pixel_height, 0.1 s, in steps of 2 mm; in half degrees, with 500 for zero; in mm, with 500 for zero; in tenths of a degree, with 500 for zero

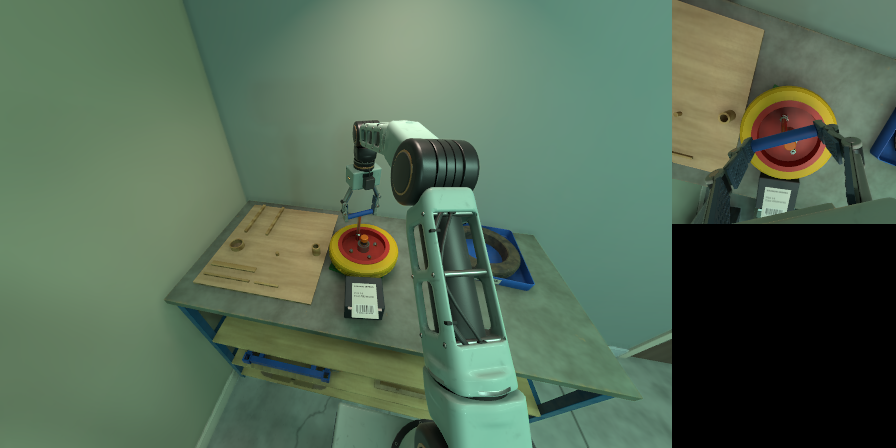R 85 496 630, 0 100 0, 93 -1 35, 98. Base. Camera 1593, 0 65 76, 100 0 0

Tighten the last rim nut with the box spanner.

R359213548501503500491 B500500500
